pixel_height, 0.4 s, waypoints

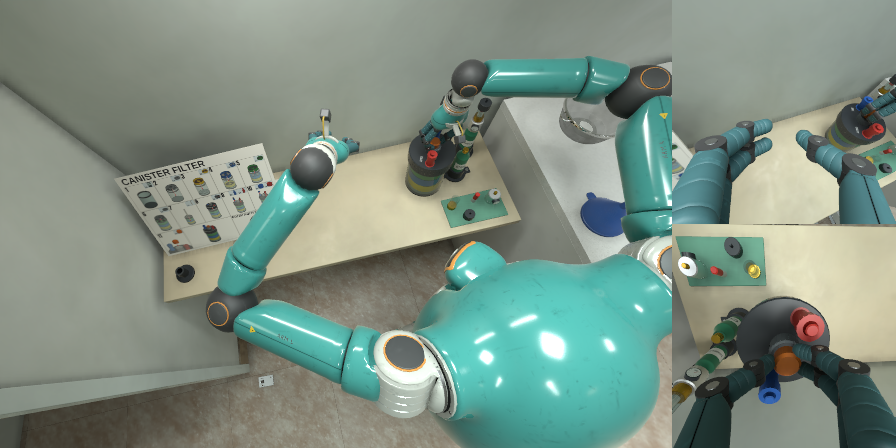R 220 763 545, -7 100 6, -97 -6 -25, 19, tips 0 -17 144, 12 17 146, -12 21 146. L -50 619 459, 12 67 73, 99 0 -17, 25, tips 0 22 145, 12 -20 146, -12 -20 147. Base. Camera 988, -8 93 37, 100 8 0

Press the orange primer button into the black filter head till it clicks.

R436141224500500500509t500497500i500504500m500504500 L335140367500500500501t500499500i500500500m500500500 B500500500
